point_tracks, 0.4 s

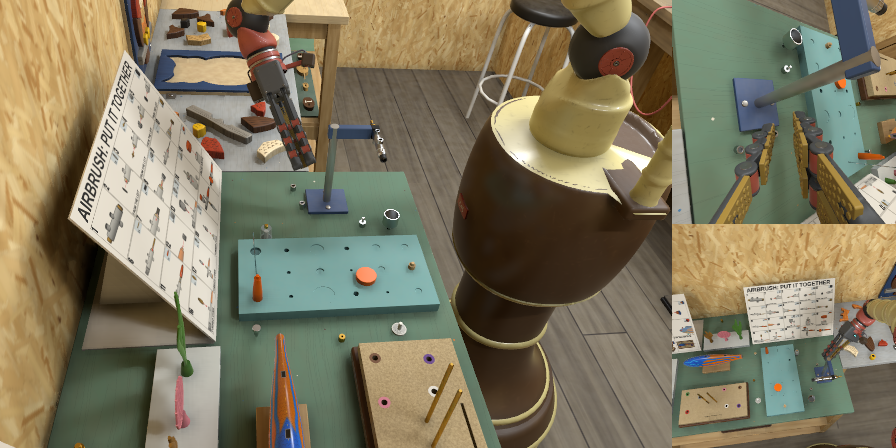R -66 -128 1036, 36 93 8, 5 7 -100, 21. Base. Camera 713, 10 -73 -68
0: (277.4, 97.0, 1.026)
1: (300.7, 156.9, 1.056)
2: (300.3, 155.7, 1.015)
base: (0.000, 0.000, 0.000)

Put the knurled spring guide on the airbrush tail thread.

0: (264.5, 121.7, 0.971)
1: (291.1, 173.7, 1.046)
2: (291.5, 182.4, 1.010)
